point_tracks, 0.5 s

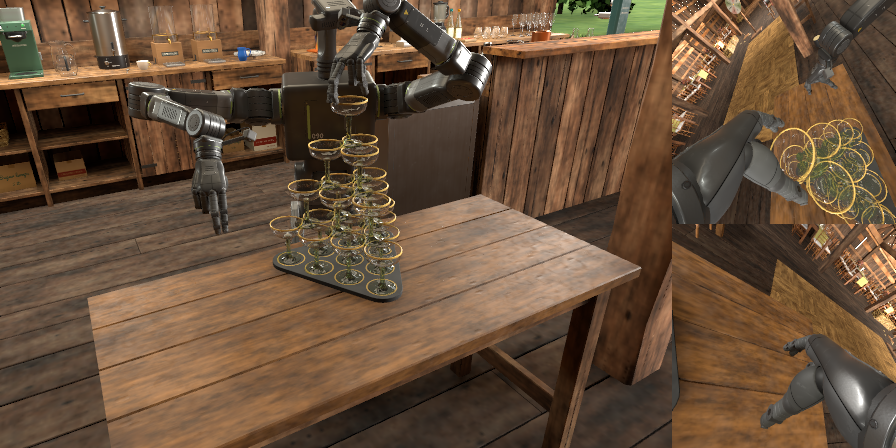R -270 -14 1161, 2 90 44, 19 43 -88, 96, tips 15 -12 123, 24 106 124, 7 106 126, -10 40 66, -22 39 60. L 31 -305 1158, 3 91 42, 66 -34 67, 96, tips 15 13 123, 24 -106 124, 6 -106 125, -10 -40 63, -22 -39 57. Base. Camera 1423, -2 -90 -43
0: (214.1, 168.8, 1.108)
1: (221.0, 207.2, 1.212)
2: (220.2, 227.6, 1.110)
3: (0.015, -0.012, 0.123)
4: (0.024, 0.106, 0.124)
5: (0.007, 0.106, 0.126)
6: (-0.010, 0.040, 0.066)
7: (-0.022, 0.039, 0.060)
10: (347.2, 39.2, 1.107)
11: (363.7, 89.6, 1.196)
12: (331.9, 97.5, 1.119)
13: (0.015, 0.013, 0.123)
14: (0.024, -0.106, 0.124)
15: (0.006, -0.106, 0.125)
16: (-0.010, -0.040, 0.063)
17: (-0.022, -0.039, 0.057)
base: (0.000, 0.000, 0.000)

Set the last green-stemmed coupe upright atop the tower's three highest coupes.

0: (214.3, 168.7, 1.108)
1: (221.1, 207.1, 1.212)
2: (220.3, 227.5, 1.110)
5: (0.007, 0.107, 0.126)
7: (-0.021, 0.039, 0.059)
10: (376.4, 24.6, 1.136)
11: (389.1, 74.7, 1.228)
12: (362.6, 81.7, 1.146)
13: (0.015, 0.012, 0.123)
16: (-0.010, -0.040, 0.066)
17: (-0.022, -0.039, 0.059)
